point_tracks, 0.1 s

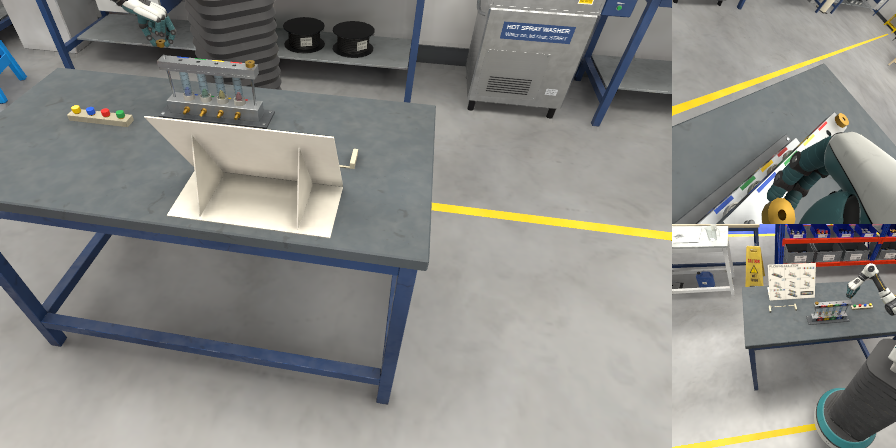R -513 -533 1331, -1 70 71, 98 -12 13, 19, tips 15 30 124, 24 63 125, 7 65 125, -10 43 56, -22 42 51. Base. Camera 1663, 1 -70 -71
0: (147.3, -3.0, 1.245)
1: (152.2, 40.8, 1.329)
2: (166.0, 39.9, 1.333)
3: (0.015, 0.030, 0.124)
4: (0.024, 0.063, 0.125)
5: (0.007, 0.065, 0.125)
6: (-0.010, 0.043, 0.056)
7: (-0.022, 0.042, 0.051)
base: (0.000, 0.000, 0.000)

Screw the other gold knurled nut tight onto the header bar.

0: (147.8, -1.4, 1.252)
1: (155.3, 41.9, 1.336)
2: (163.7, 41.4, 1.339)
3: (0.016, 0.047, 0.119)
4: (0.023, 0.056, 0.123)
5: (0.006, 0.056, 0.121)
7: (-0.021, 0.041, 0.051)
base: (0.000, 0.000, -0.001)
